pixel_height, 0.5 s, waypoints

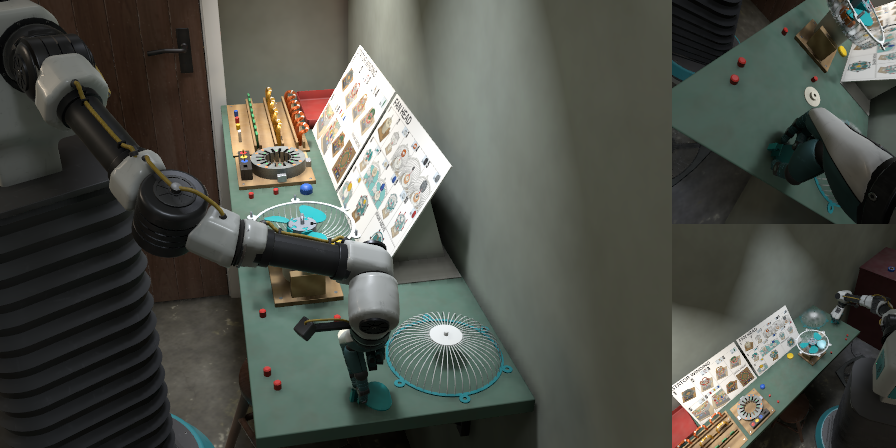R 32 819 877, 10 98 -20, -21 21 95, 18, tips 15 25 124, 15 71 125, 7 44 74, -10 40 66, -22 39 59. Base. Camera 848, 0 50 87, 100 1 0

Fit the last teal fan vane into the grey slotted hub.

R358390020499500500497t500504500i500496500m500500500r500500499l500500499 B500500500
